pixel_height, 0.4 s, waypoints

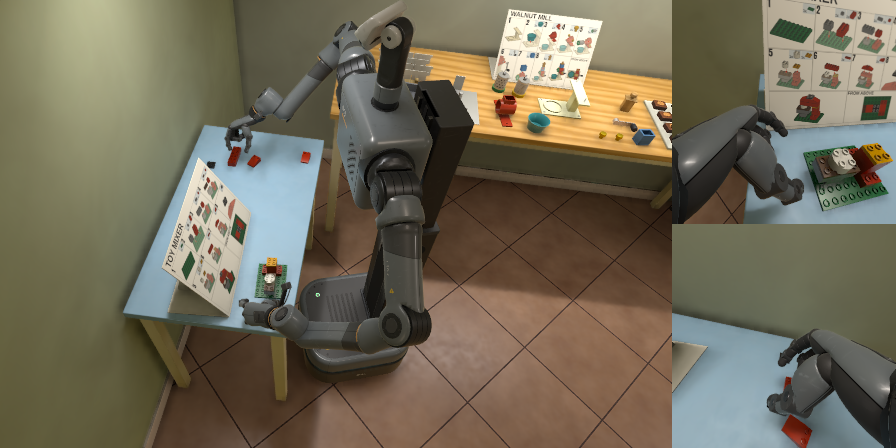R -276 1208 1290, -6 90 -43, -96 6 27, 28, tips 17 15 124, 26 77 125, 6 44 75, -13 40 67. L -137 1263 670, 4 76 64, 99 -12 8, 45, tips 17 -4 122, 27 -88 123, 6 -44 75, -13 -40 67. Base. Camera 1328, 6 79 62, 100 -7 0

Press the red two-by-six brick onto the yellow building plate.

R232142075500503501499t500501500i500499500m500500500r500500500 L259303066500500500501t500500501i500500500m500500500r500500499 B500500501
